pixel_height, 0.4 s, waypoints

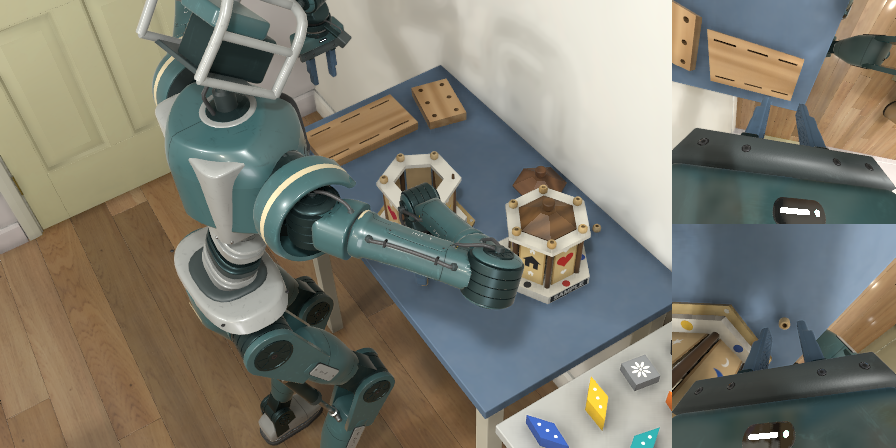R 19 1369 1076, 0 100 1, -27 0 -96, 36. L -168 1172 1494, -1 100 0, -85 0 -52, 36. Base. Camera 1413, -9 74 66, 99 12 0

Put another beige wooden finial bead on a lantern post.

R423270044 L321070243501500500500 B500500500
